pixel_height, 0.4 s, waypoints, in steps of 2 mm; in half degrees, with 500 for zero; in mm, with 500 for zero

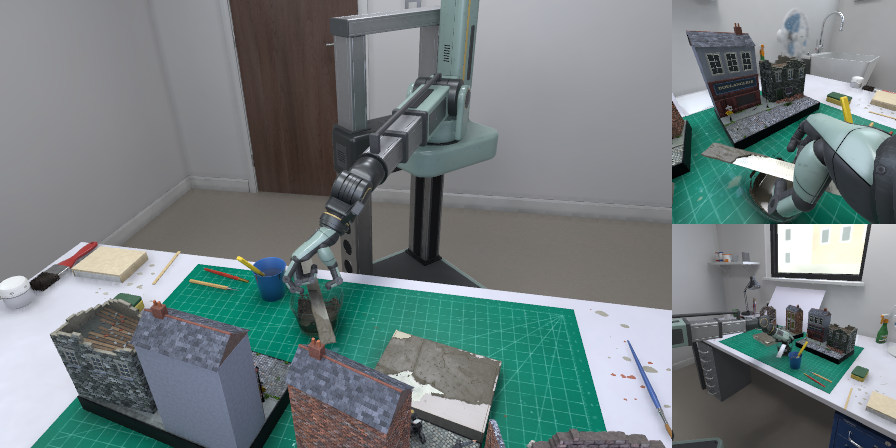R -73 585 739, 11 85 -52, -98 0 -20, 27, tips 16 18 106, 16 76 108, 6 43 74, -10 40 66. Camera 1413, -3 50 87, 100 5 0

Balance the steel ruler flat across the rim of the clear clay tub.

R316266447494500499499t500500500i500500500m500500500r500500500
